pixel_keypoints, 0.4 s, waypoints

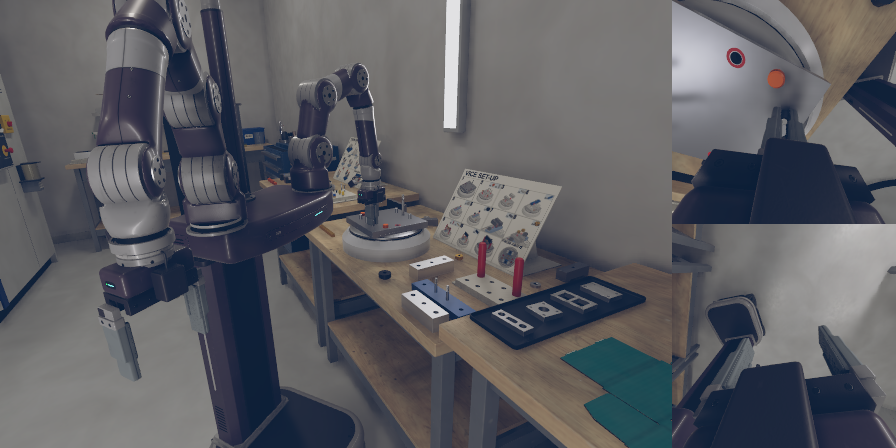R -220 156 488, 6 95 30, -50 29 -81, 94. L 133 -11 1366, 6 95 30, -80 23 -56, 11. Base. Camera 537, -6 -95 -30

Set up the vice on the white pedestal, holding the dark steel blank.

R312550500 L534446500531497497539493502 B500500500
